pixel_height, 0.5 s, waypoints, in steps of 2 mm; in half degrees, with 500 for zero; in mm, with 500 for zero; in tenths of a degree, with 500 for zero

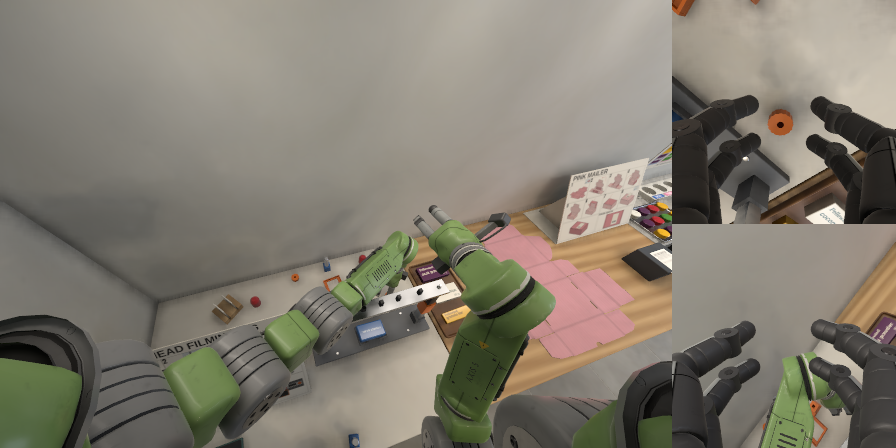R 225 411 335, 7 50 86, 75 55 -38, 45, tips 19 -31 147, 18 30 146, -18 30 146, -18 -30 146. L 178 806 371, 0 100 0, 43 0 90, 42, tips 19 29 147, 18 -29 147, -18 -28 147, -18 28 147. Base. Camera 1666, 0 77 64, 100 0 0

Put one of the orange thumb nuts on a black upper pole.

R436224627500500500499t500500500i500500500m500500500r500500500 L385288426500501499501t500500500i500500500m500500500r500500500 B500500500
